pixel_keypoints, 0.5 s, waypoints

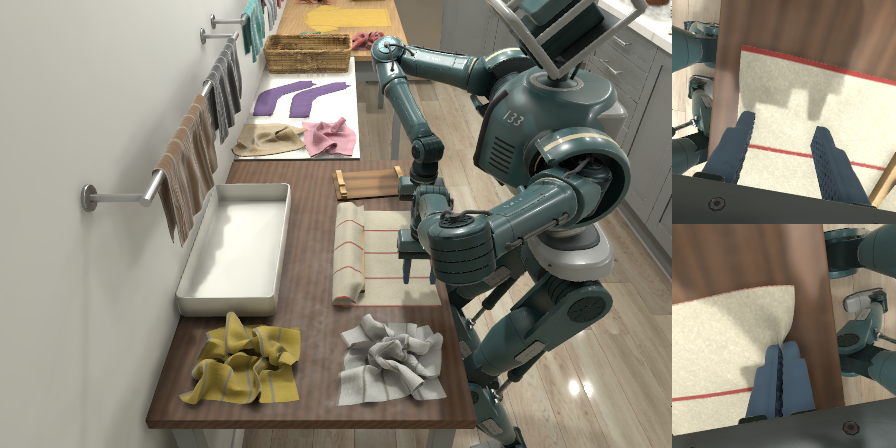R 211 -11 1339, -4 80 60, 100 4 2, 2. L 186 120 1129, -1 80 60, -100 -2 0, 48. Base. Camera 819, -2 -80 -61

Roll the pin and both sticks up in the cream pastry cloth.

R586435500576492500581492500 L592527510571588510601588509 B500500500
